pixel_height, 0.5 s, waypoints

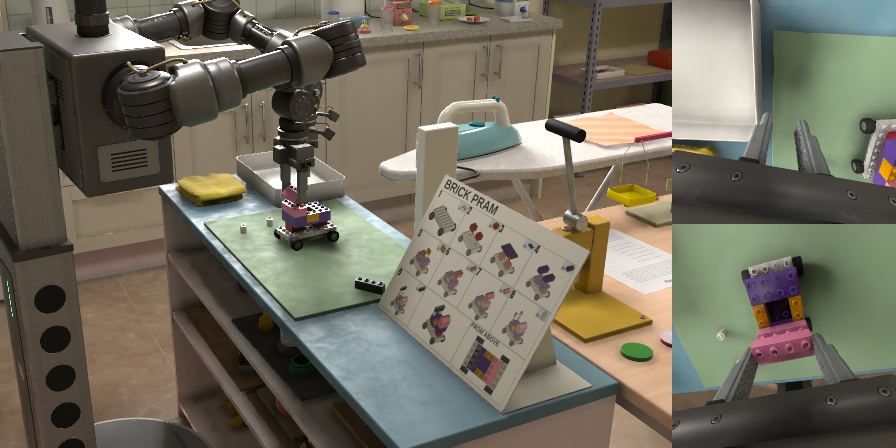R -96 705 1922, 0 100 0, 53 0 -85, 63. L -81 730 2152, 0 100 0, 28 0 -96, 27. Base. Camera 842, 0 38 93, 100 0 0

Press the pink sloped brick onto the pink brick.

R293194129500500500488 L303169112
